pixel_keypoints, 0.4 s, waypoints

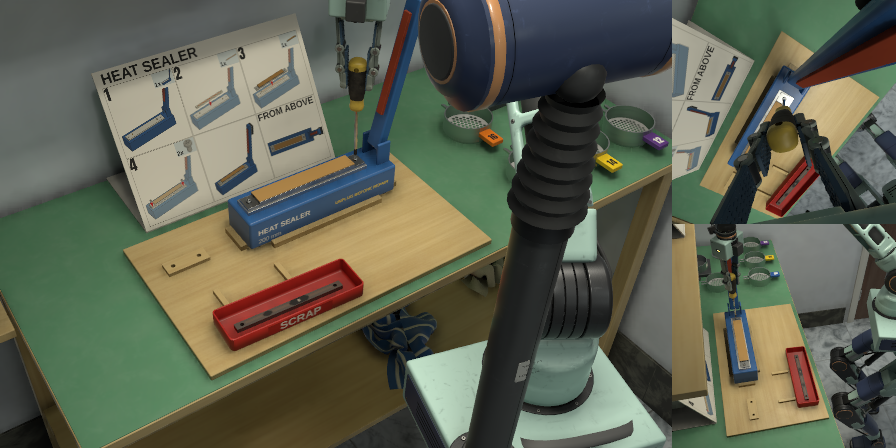R 37 -259 1467, -1 75 66, 99 12 -12, 31. Camera 1806, 2 -75 -66

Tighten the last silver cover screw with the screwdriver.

R523184499518282493525275505
